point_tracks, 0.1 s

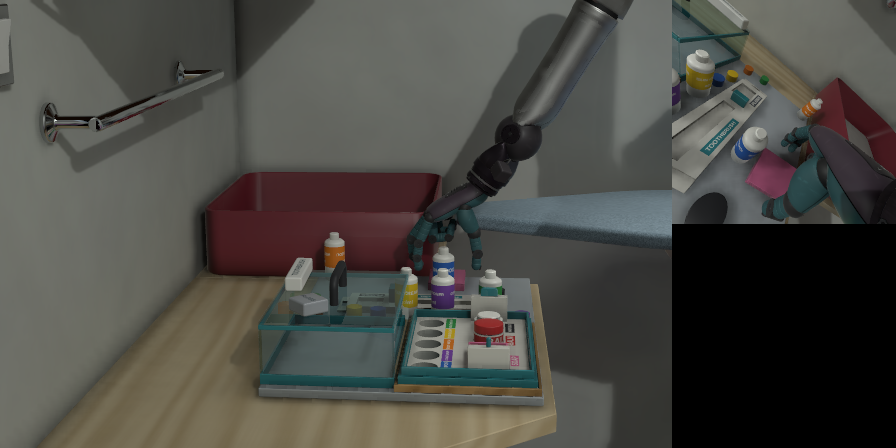R 185 63 1862, 2 97 23, -99 -1 13, 80, tips 15 -1 124, 24 94 125, 6 94 126, -10 40 66, -21 39 59. Base. Camera 541, -2 -97 -23
0: (446.4, 190.1, 1.835)
1: (476.4, 261.4, 1.855)
2: (416.1, 260.3, 1.868)
3: (0.015, -0.001, 0.124)
4: (0.024, 0.094, 0.125)
5: (0.006, 0.094, 0.126)
6: (-0.010, 0.040, 0.066)
7: (-0.021, 0.039, 0.059)
base: (0.000, 0.000, 0.000)

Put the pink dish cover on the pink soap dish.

0: (446.0, 191.7, 1.835)
1: (476.0, 263.0, 1.855)
2: (415.8, 262.0, 1.869)
3: (0.015, 0.000, 0.125)
5: (0.006, 0.094, 0.125)
6: (-0.010, 0.041, 0.065)
